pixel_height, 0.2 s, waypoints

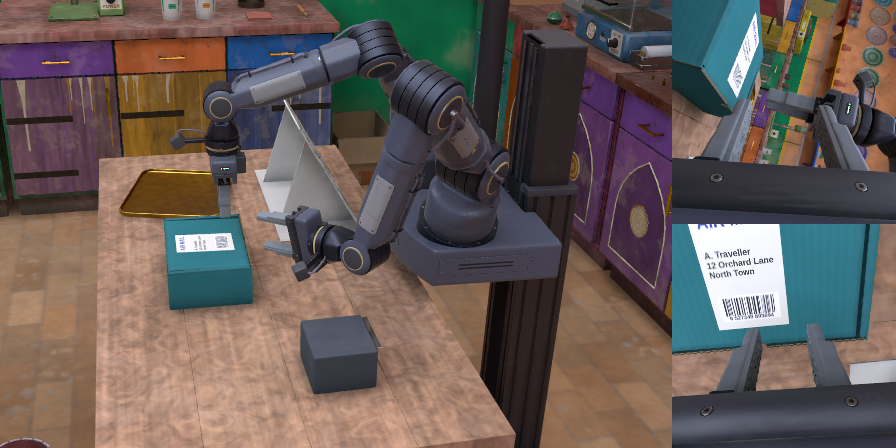R -210 782 1687, 0 100 0, -19 0 98, 36. L -110 759 1531, -80 13 59, -20 -98 -4, 53. Base. Camera 923, 1 44 90, 100 -2 0

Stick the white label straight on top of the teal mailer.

R222187160500500500534 L267230164500500500517 B500500500
